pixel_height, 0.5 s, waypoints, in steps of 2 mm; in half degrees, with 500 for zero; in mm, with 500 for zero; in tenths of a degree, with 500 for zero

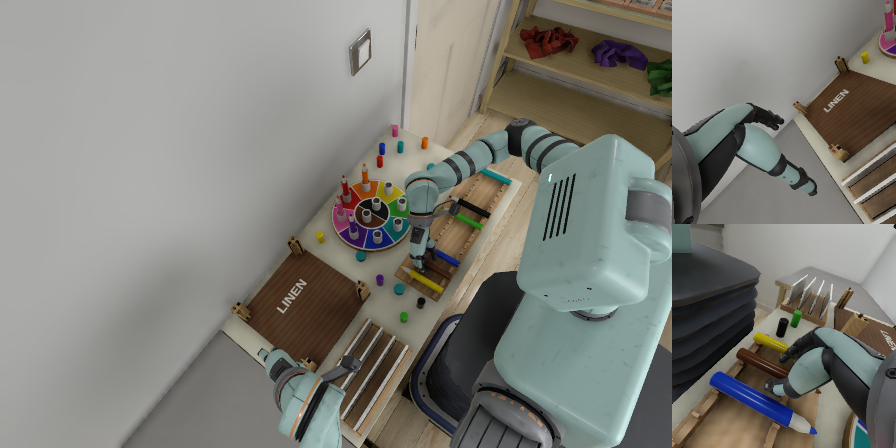R 137 908 356, 39 87 -29, -60 0 -80, 17, tips 13 19 105, 13 61 105, 6 36 62. L -161 678 76, 0 100 0, 80 0 -60, 81, tips 13 10 103, 18 -89 104, 3 -90 105. Base. Camera 1684, -11 87 47, 99 12 0

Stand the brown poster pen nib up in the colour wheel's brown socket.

R428263386500500500489t500508500i500493500m500500500 L292369503 B500500500
